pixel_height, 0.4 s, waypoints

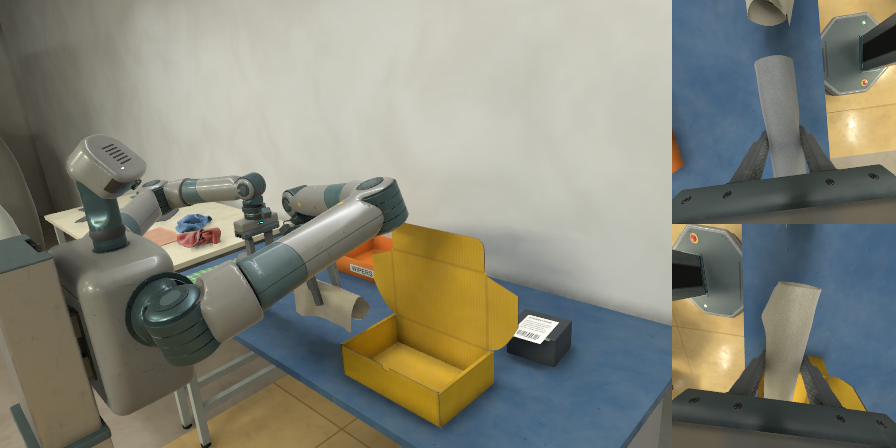R -83 587 1213, 19 96 -22, 74 1 67, 57. L -284 588 1445, 0 100 0, -74 0 -67, 51. Base. Camera 751, -3 31 95, 99 11 0

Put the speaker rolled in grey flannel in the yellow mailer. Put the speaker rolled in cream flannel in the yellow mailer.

R327295165500500500490 L263267164500500500485 B499494500
